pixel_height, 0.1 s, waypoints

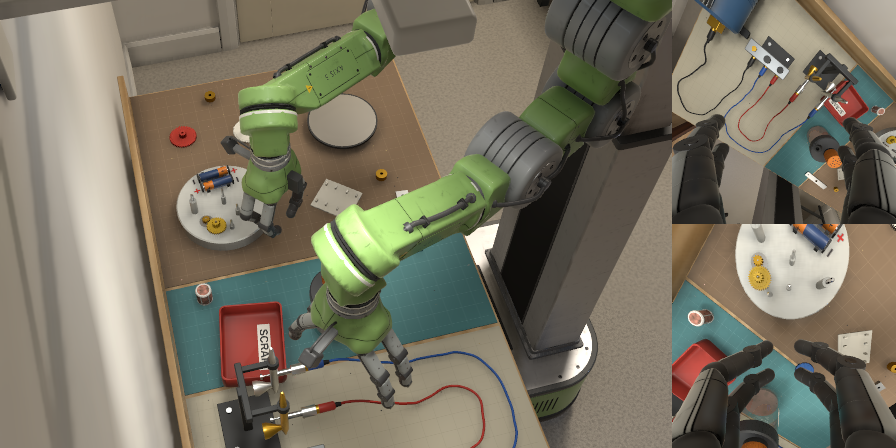R -85 1245 850, -1 100 -1, 54 1 84, 22, tips 18 -19 146, 18 19 147, -18 20 147, -18 -19 146. L 29 1076 520, 0 100 1, -78 0 62, 126, tips 18 74 147, 18 -74 147, -18 -74 147, -18 74 147. Base. Camera 1347, 1 83 56, 100 -1 0

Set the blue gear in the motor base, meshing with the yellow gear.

R291217100501497499501i500501500m500500500r500499500 L348354271500501500500 B500499500
